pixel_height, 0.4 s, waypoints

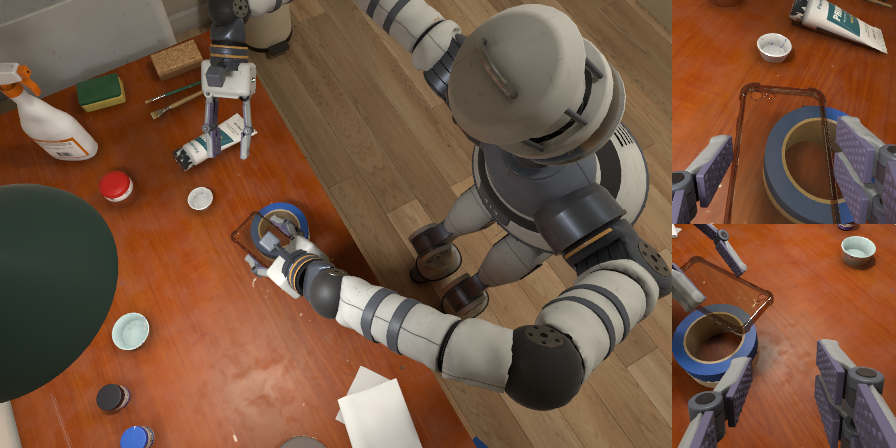R -203 721 444, -9 68 -73, -99 0 12, 44. L -133 783 279, -52 65 55, 63 -14 76, 69. Camera 887, -1 93 38, 100 1 0

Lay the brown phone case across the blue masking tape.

R228146165 L273219101501511500490
